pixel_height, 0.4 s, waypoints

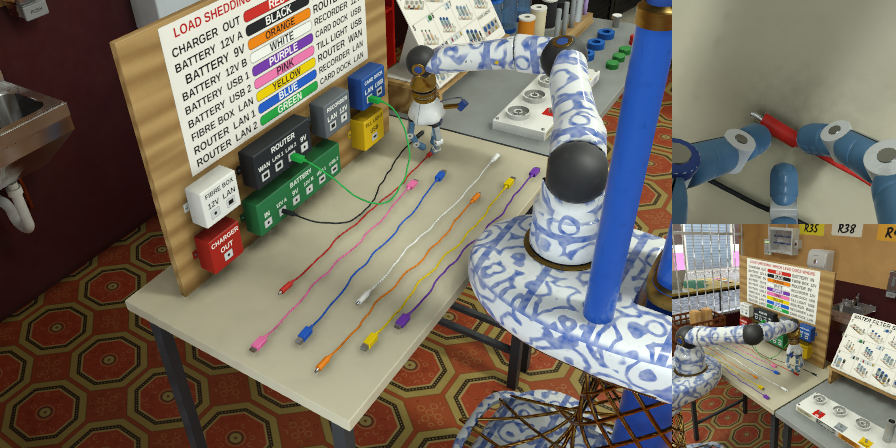R 172 939 1576, 10 99 14, -57 17 -80, 20, tips 0 -18 147, 15 9 147, -15 9 147. Base. Camera 975, -5 60 80, 100 8 0

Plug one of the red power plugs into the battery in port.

R429146029500501501501t500500500i500500500m500500500 B500500500
